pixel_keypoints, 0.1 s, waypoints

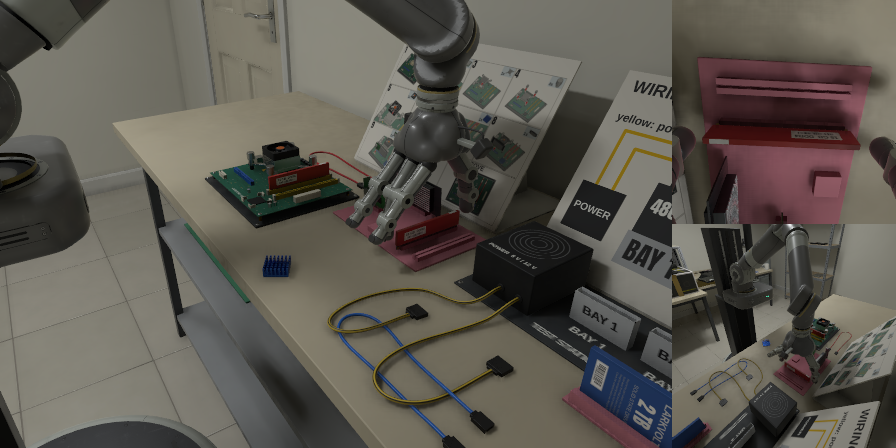R 149 -16 834, 2 88 47, -85 26 -46, 144, tips 0 -85 175, 30 125 157, 0 83 178, -30 125 157. Camera 434, -2 -88 -47

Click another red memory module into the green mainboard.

R595388506627473506550513506t500501500i500500501m500500500r500501500
